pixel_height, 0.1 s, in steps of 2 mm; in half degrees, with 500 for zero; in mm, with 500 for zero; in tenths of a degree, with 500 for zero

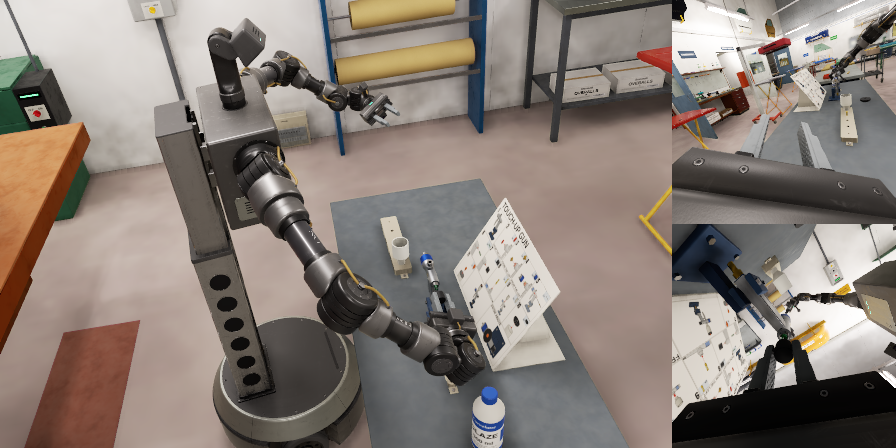R 131 1087 1074, -10 0 99, -92 -38 -10, 23. L 72 999 1877, 51 -1 -86, -75 47 -45, 41. Base. Camera 1967, -7 61 79, 99 12 0

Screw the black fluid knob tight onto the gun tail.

R439296440500500500494 L390117484 B500500500
